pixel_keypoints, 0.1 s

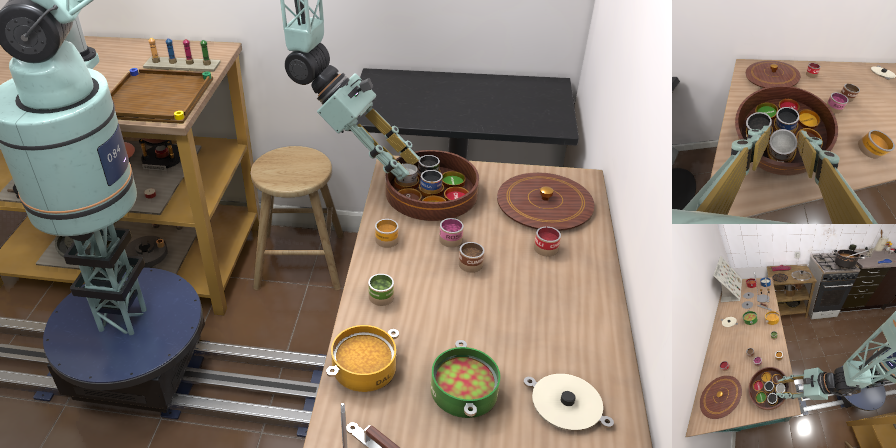R 167 -151 1734, 70 70 13, -45 58 -68, 56. Camera 1050, -4 -78 -63

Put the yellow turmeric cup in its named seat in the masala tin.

R531348496571387498557414494
